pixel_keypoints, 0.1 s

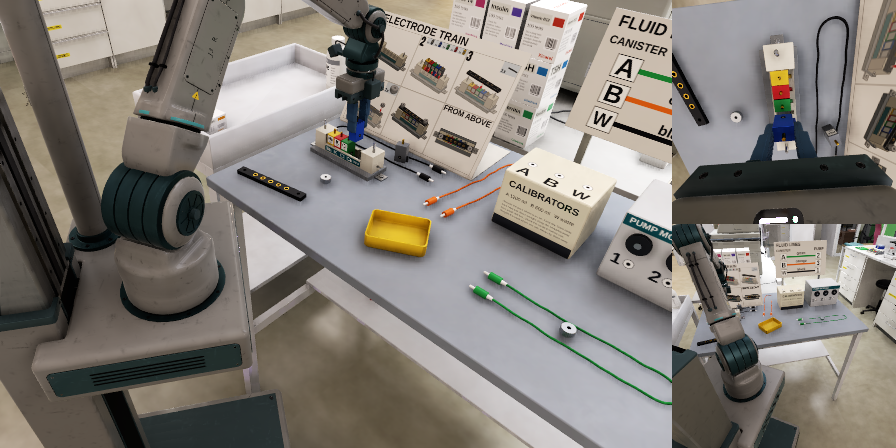R 49 -228 1137, -4 78 62, 69 -43 58, 27. Base. Camera 637, 4 -78 -62

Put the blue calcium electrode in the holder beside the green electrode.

R524276502517354509523349495 B500500500
